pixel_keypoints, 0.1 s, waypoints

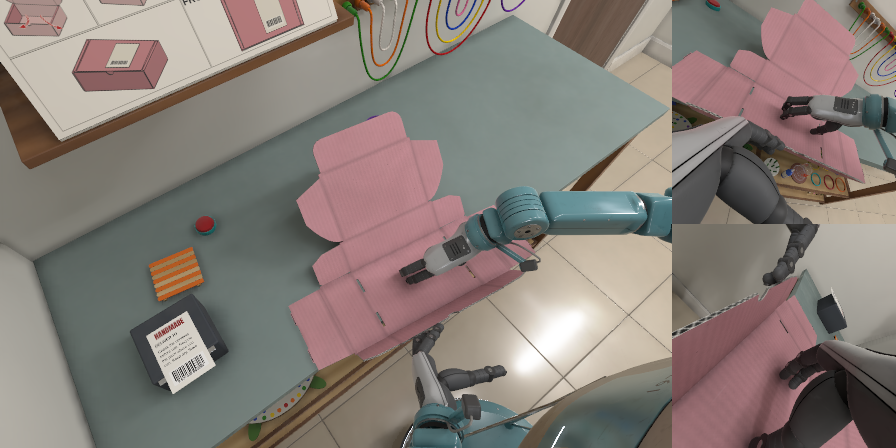R 187 88 794, -13 27 95, -90 37 -22, 73, tips 17 4 124, 23 93 125, 4 91 125. L 210 205 637, 80 -25 54, 60 32 -74, 96, tips 15 13 123, 22 -104 125, 4 -112 124. Base. Camera 1547, -2 -52 -86

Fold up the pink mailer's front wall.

R615550517610554513574579516t500501500i502494500m500499500 L552751445641744447583672454t500500499i492511502m505495498 B500500500
